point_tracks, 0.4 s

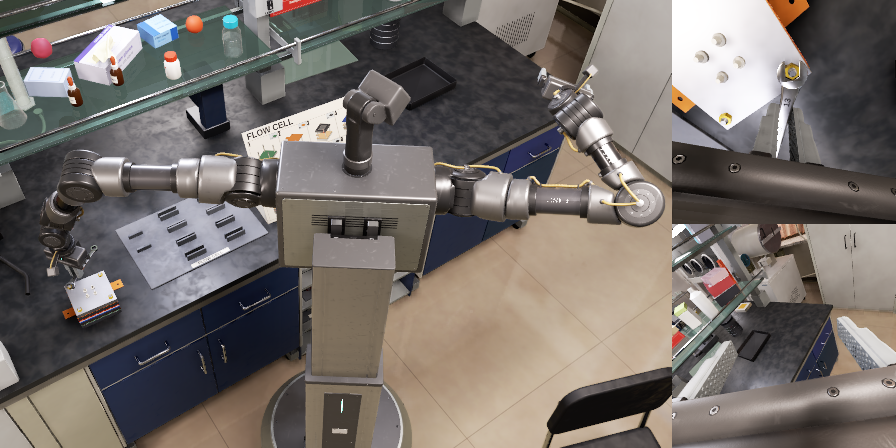R 596 -373 1759, 24 -50 83, 93 37 -4, 110. L -764 142 1984, -3 60 80, -95 -27 17, 13. Base. Camera 1710, 3 -65 -76
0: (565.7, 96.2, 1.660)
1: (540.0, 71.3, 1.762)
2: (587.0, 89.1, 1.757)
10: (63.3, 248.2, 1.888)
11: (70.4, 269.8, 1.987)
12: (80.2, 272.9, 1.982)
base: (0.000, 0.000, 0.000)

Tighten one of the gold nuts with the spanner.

0: (565.9, 96.3, 1.660)
1: (540.3, 71.4, 1.762)
2: (587.3, 89.2, 1.757)
10: (65.3, 249.1, 1.887)
11: (75.2, 270.9, 1.985)
12: (80.4, 273.8, 1.980)
